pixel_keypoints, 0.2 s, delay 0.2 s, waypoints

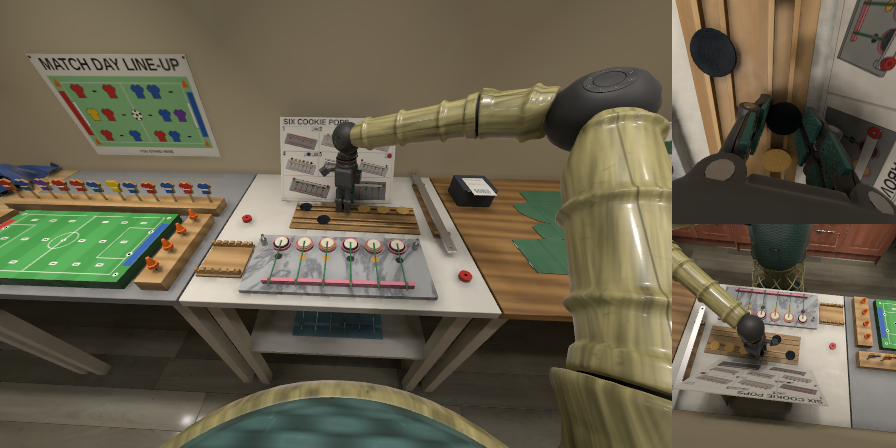R 32 -75 799, 0 75 66, 30 -63 72, 43. Camera 503, 0 -76 -66

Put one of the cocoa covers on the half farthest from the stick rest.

R516410430513466441516453434
